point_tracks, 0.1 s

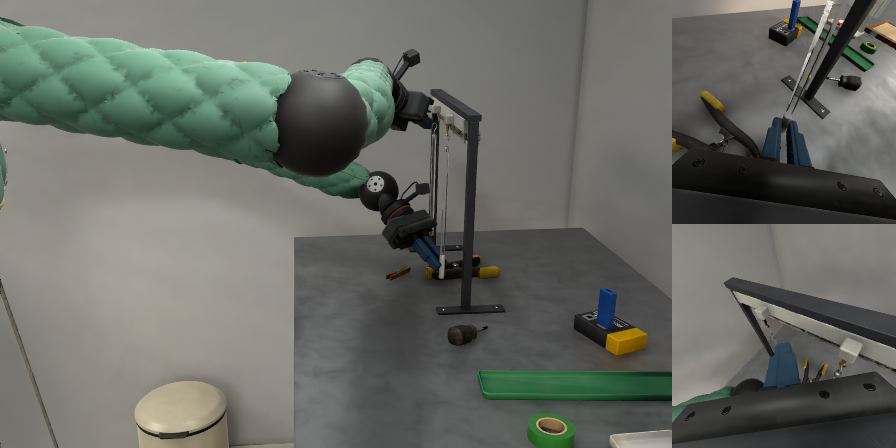R 180 -203 1403, 59 22 78, 76 19 -63, 0. L 210 80 1443, 56 73 -39, -73 22 -65, 9. Base. Camera 583, -2 -95 -31
0: (393.3, 99.9, 1.310)
1: (420.6, 121.0, 1.409)
2: (428.9, 122.0, 1.397)
10: (401.7, 219.6, 1.490)
11: (432.3, 263.6, 1.433)
12: (441.3, 260.0, 1.452)
base: (0.000, 0.000, 0.000)

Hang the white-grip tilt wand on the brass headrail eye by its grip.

0: (393.4, 99.9, 1.310)
1: (420.6, 121.0, 1.410)
2: (428.9, 122.0, 1.397)
10: (402.2, 220.0, 1.490)
11: (434.6, 263.2, 1.436)
12: (440.7, 260.7, 1.449)
